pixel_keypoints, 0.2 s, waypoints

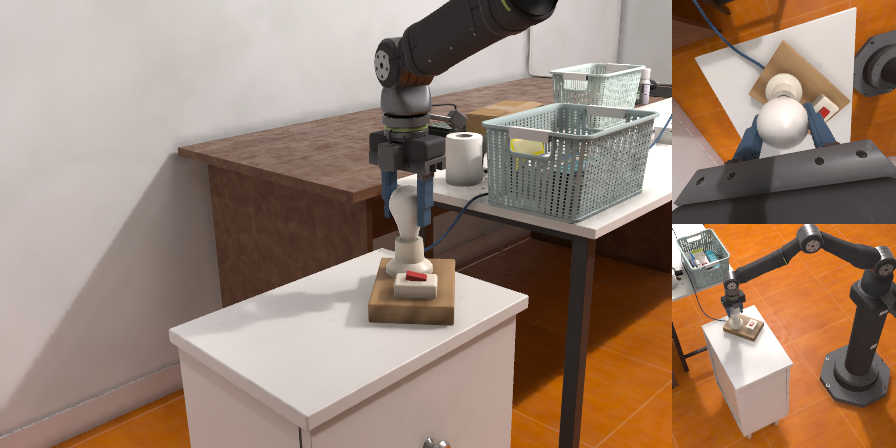R 108 -16 1051, 5 94 33, 68 21 -70, 55. Camera 450, -4 -95 -32

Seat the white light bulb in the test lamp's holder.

R570368501562475505580494494
